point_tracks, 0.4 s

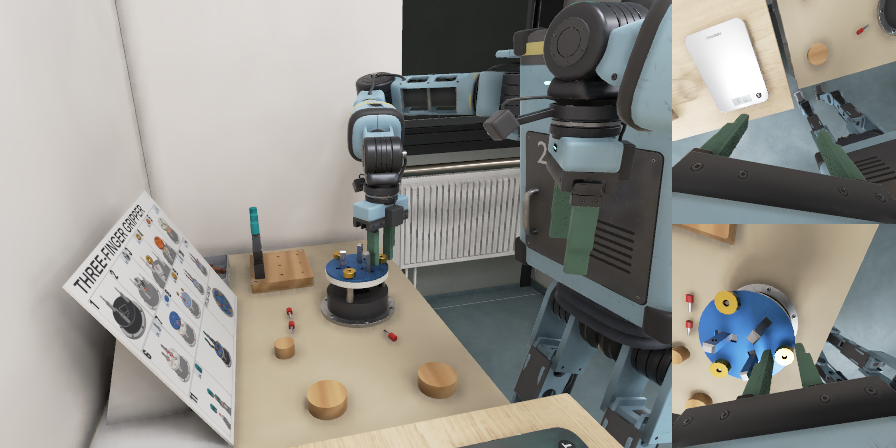R 92 66 895, 3 94 34, 75 -24 61, 31. L 258 22 487, 4 94 33, 30 -32 90, 94. Base. Camera 473, -4 -94 -33
0: (380.4, 198.9, 0.854)
1: (371.3, 258.8, 0.879)
2: (388.5, 251.7, 0.910)
10: (582.1, 133.7, 0.448)
11: (558.0, 225.6, 0.539)
12: (575.9, 263.3, 0.436)
base: (0.000, 0.000, 0.000)

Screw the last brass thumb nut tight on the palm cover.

0: (379.8, 198.8, 0.855)
1: (382.1, 260.2, 0.871)
2: (377.8, 250.4, 0.919)
10: (582.1, 133.6, 0.448)
11: (558.0, 225.5, 0.539)
12: (575.8, 263.1, 0.436)
